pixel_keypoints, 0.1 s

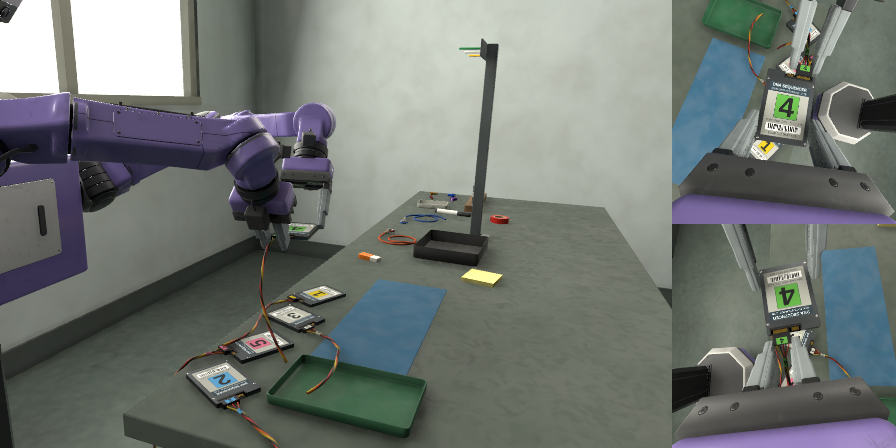R -106 28 896, 11 66 75, 98 6 -20, 23. L -68 -8 989, -12 96 -27, -98 -7 19, 69. Camera 409, 3 -97 -24

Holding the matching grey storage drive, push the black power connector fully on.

R426448511435519507445520512 L472407499444490498483495500
